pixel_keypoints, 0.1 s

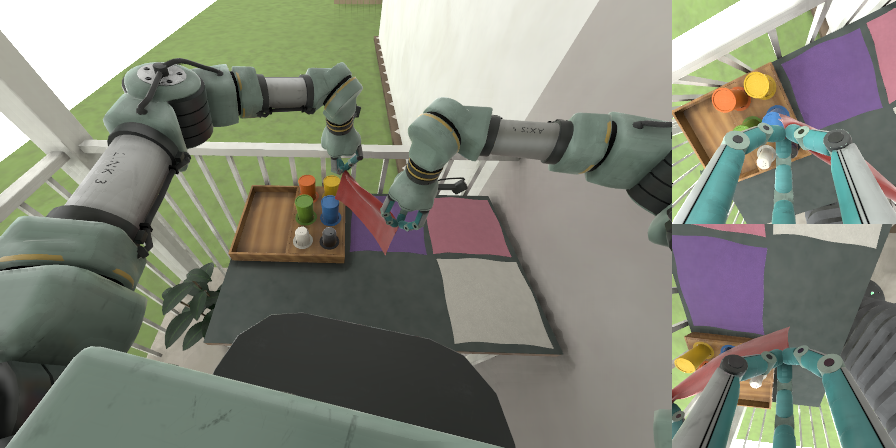R 145 -5 579, -6 57 82, -44 72 -54, 0, tips 0 -8 144, 7 1 143, -8 5 145. L 18 -157 699, 6 40 91, 100 -9 -3, 0, tips 0 10 144, 6 -3 143, -5 -3 144. Base. Head 12 52. Camera 706, 0 -62 -79

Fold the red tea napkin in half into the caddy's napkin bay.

R563434509551485507547493509t500507496i488496493m513492491 L503358521509403520502403522t500492496i489506493m510507493 B500500500 E501500
